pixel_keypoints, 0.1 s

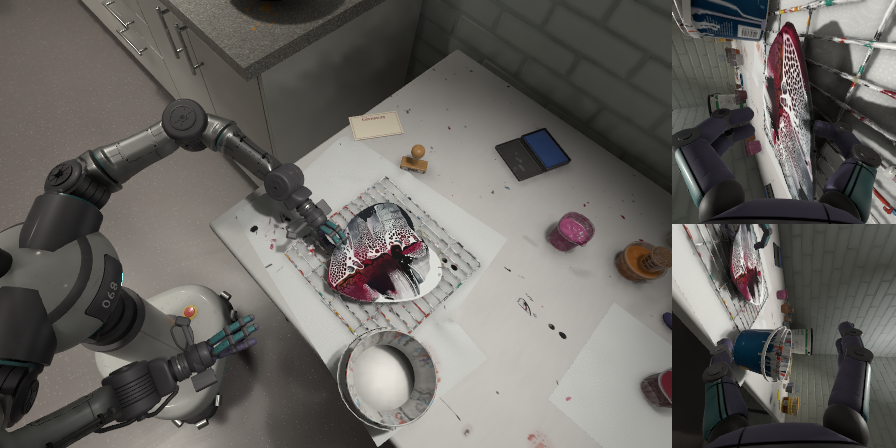R -131 168 612, 86 -34 38, 17 -52 -84, 83, tips 0 -50 96, 8 49 97, -8 49 97. L 7 49 803, 63 77 10, -31 13 94, 44, tips 0 28 84, 8 -27 85, -8 -27 85. Camera 793, 2 -45 -89

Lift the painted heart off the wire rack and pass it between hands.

Ri500500500m500500500 L462465513500535488506525494t500499499i500500500m500500500
